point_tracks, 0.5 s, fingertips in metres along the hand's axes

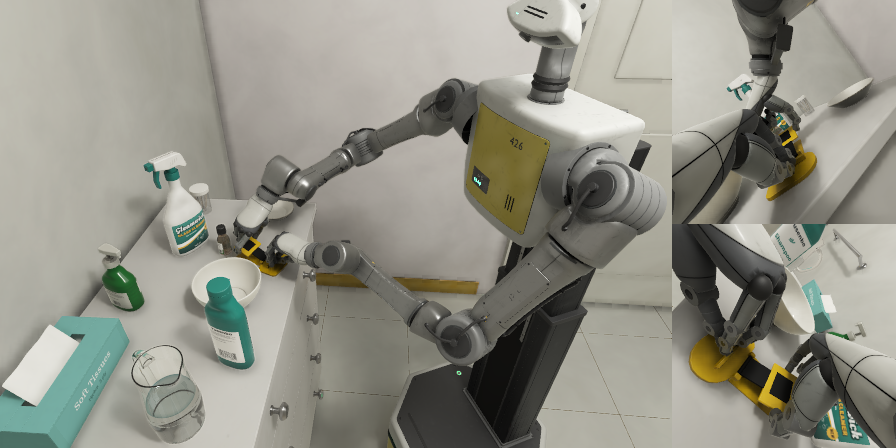R -252 57 1225, -31 65 70, -50 51 -70, 38, tips 13 15 130, 16 89 130, 7 48 68, -11 47 60. L -161 97 1193, -49 49 72, 72 70 1, 0, tips 18 -45 134, 25 -54 136, 6 -52 135, -11 -51 131. Camera 984, -2 -81 -59
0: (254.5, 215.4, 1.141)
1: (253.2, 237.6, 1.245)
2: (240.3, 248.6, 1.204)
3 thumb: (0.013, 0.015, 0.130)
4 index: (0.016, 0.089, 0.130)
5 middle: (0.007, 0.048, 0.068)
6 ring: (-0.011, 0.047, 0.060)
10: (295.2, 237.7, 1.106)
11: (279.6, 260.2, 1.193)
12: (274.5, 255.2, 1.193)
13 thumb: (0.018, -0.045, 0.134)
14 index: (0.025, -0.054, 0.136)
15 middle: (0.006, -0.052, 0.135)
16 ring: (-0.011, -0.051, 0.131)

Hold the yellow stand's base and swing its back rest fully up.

0: (258.4, 209.4, 1.118)
1: (255.3, 233.9, 1.216)
2: (245.7, 242.1, 1.187)
3 thumb: (0.018, 0.051, 0.118)
4 index: (0.021, 0.053, 0.119)
6 ring: (-0.011, 0.046, 0.060)
10: (294.7, 239.6, 1.110)
11: (279.5, 262.4, 1.196)
12: (274.3, 257.4, 1.196)
13 thumb: (0.018, -0.050, 0.131)
14 index: (0.023, -0.049, 0.133)
15 middle: (0.006, -0.051, 0.134)
